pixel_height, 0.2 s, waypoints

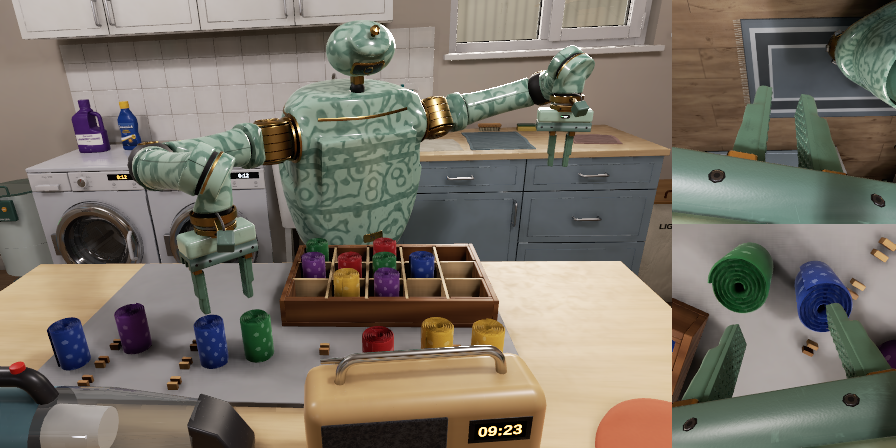R -196 383 660, 0 100 1, -80 1 -60, 64. L 511 291 1073, 0 100 0, -95 0 32, 20. Base. Camera 504, -2 37 93, 100 4 0

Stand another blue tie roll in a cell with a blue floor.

R209307111499500501500 L557160213500501500500 B500500500
